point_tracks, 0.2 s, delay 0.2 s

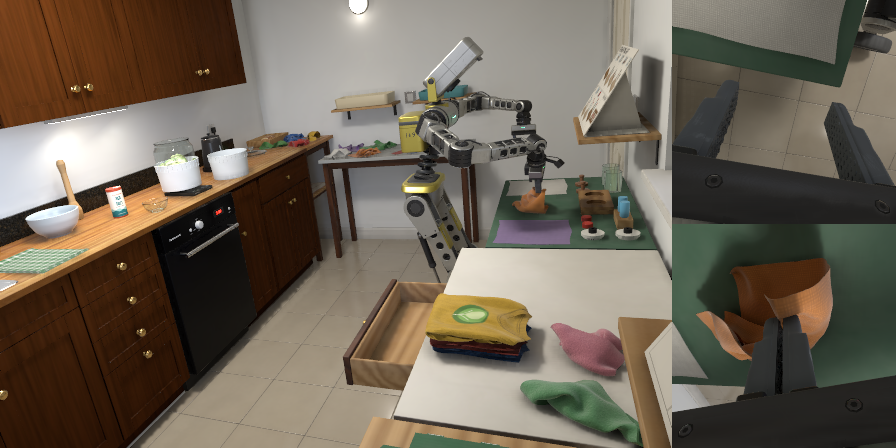R 797 -137 1992, 28 76 58, -38 65 -66, 2. L 918 -362 2472, 5 99 13, -91 0 41, 66. Base. Camera 1501, -14 -94 -31
0: (535.9, 162.8, 1.922)
1: (537.8, 186.5, 1.999)
2: (537.2, 189.8, 1.985)
10: (522.7, 124.0, 2.457)
11: (513.5, 149.5, 2.490)
12: (532.2, 148.5, 2.455)
base: (0.000, 0.000, 0.000)

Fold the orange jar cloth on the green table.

0: (535.7, 163.2, 1.915)
1: (537.6, 186.7, 1.993)
2: (537.0, 189.9, 1.980)
